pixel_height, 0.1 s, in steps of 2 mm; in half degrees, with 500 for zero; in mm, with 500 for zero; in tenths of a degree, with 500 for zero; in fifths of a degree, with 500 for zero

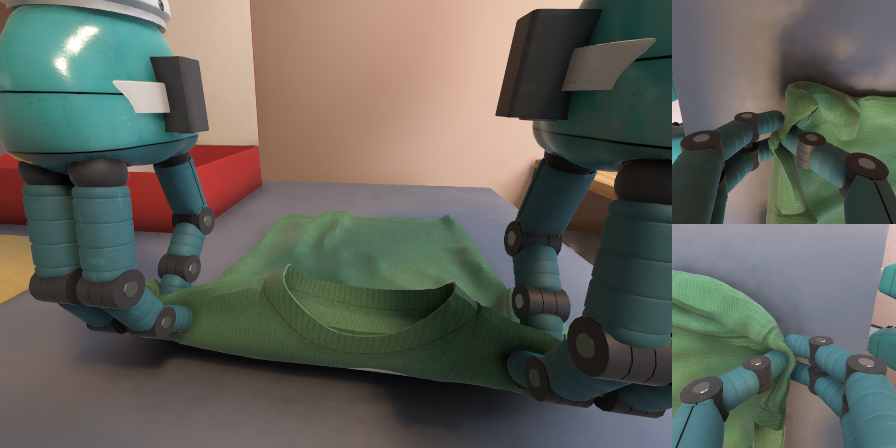R 100 107 107, -4 100 0, -13 0 -99, 0, tips 0 -5 142, 12 8 145, -12 8 145. L -105 113 152, 0 100 0, 13 0 99, 0, tips 0 5 142, 12 -8 145, -12 -8 145. Base. Head 8 22. Camera 966, 0 37 93, 100 0 0

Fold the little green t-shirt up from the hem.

R557398422500500500500t500515492i500487494m500487494 L160332419500500500500t500485492i500513493m500513494 B500500500
